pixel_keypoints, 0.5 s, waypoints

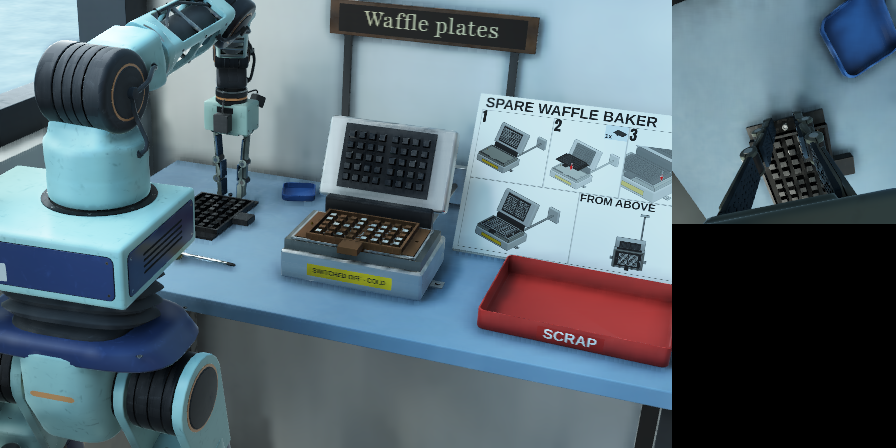R -215 -78 1935, -4 92 38, 94 17 -30, 30. Base. Camera 713, 4 -92 -39

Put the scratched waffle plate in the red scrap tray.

R396332493385413493406419493
